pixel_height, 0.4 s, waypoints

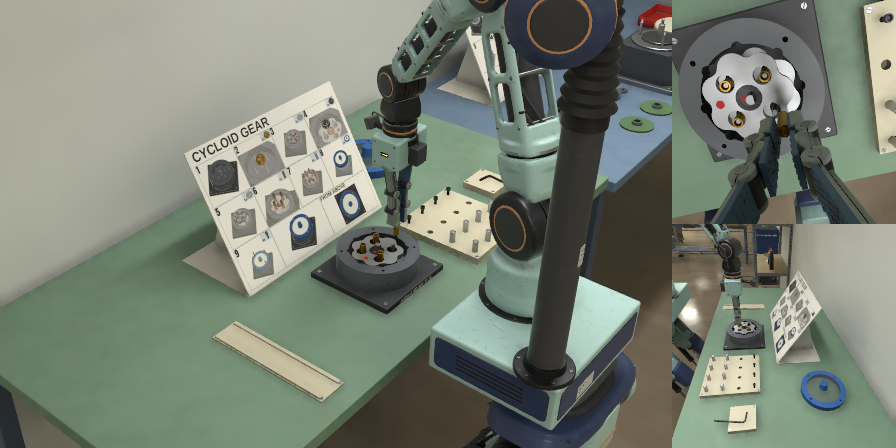R 116 946 1481, 1 100 1, 62 -1 79, 11. Base. Camera 1064, 0 55 84, 100 0 0

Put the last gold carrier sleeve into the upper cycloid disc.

R393221105499500500489 B500500500
